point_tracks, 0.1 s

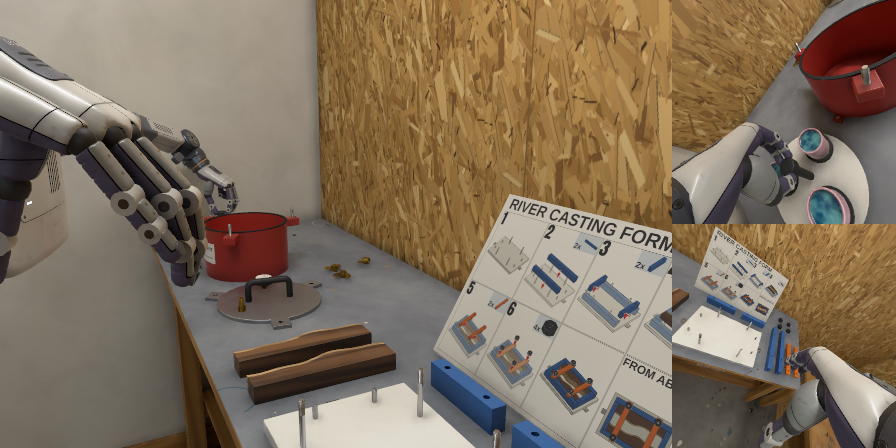R -153 24 342, 2 97 24, 99 -5 11, 96, tips 15 -12 123, 21 106 124, 4 106 125, -13 107 122, -28 104 102. L -340 -38 1629, 2 97 24, -99 -1 10, 18, tips 16 -31 123, 24 -65 125, 6 -64 124, -10 -41 57, -21 -40 52. Camera 450, -2 -97 -24
0: (63.1, 60.9, 0.313)
1: (-8.8, 266.9, 0.335)
2: (185.4, 256.3, 0.348)
3: (0.015, -0.012, 0.123)
4: (0.021, 0.106, 0.124)
5: (0.004, 0.106, 0.125)
6: (-0.013, 0.107, 0.122)
7: (-0.028, 0.104, 0.102)
10: (217.5, 170.0, 1.600)
11: (214.1, 210.1, 1.631)
12: (226.7, 210.2, 1.627)
13: (0.016, -0.031, 0.123)
14: (0.024, -0.065, 0.125)
15: (0.006, -0.064, 0.124)
16: (-0.010, -0.041, 0.057)
17: (-0.021, -0.040, 0.052)

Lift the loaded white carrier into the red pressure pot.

0: (62.7, 60.9, 0.312)
1: (-9.3, 267.1, 0.335)
2: (185.1, 256.5, 0.348)
10: (217.2, 162.9, 1.592)
11: (216.3, 203.3, 1.623)
12: (223.9, 203.4, 1.620)
13: (0.020, -0.069, 0.104)
14: (0.020, -0.043, 0.116)
15: (0.005, -0.046, 0.116)
16: (-0.011, -0.042, 0.056)
17: (-0.021, -0.041, 0.051)
